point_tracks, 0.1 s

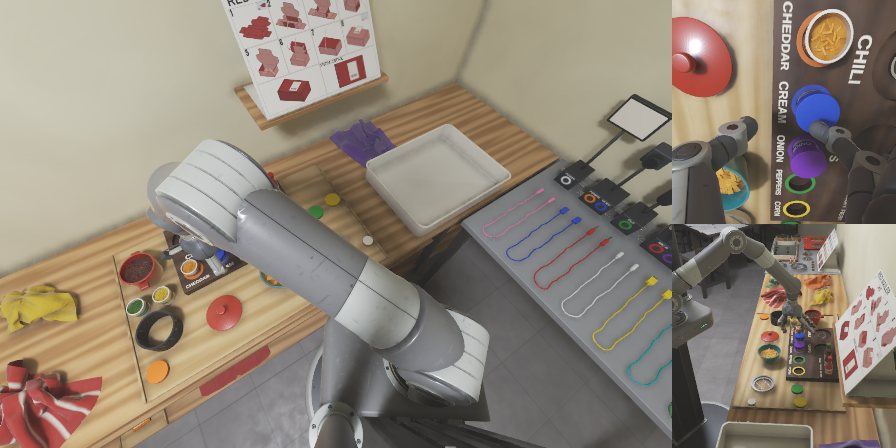R -376 108 878, 0 50 87, -53 -74 42, 59, tips 0 -42 176, 30 125 157, 0 40 179, -30 121 160. Base. Camera 922, 0 -51 -86
0: (200.9, 240.1, 0.774)
1: (221.0, 267.0, 0.861)
2: (212.4, 247.3, 0.895)
3: (0.000, -0.042, 0.176)
4: (0.030, 0.125, 0.157)
5: (0.000, 0.040, 0.179)
6: (-0.030, 0.121, 0.160)
base: (0.000, 0.000, 0.000)

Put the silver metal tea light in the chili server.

0: (211.3, 236.9, 0.772)
1: (230.7, 263.1, 0.861)
2: (222.7, 245.6, 0.892)
3: (0.000, -0.039, 0.176)
4: (0.030, 0.124, 0.158)
5: (0.000, 0.036, 0.178)
6: (-0.030, 0.124, 0.157)
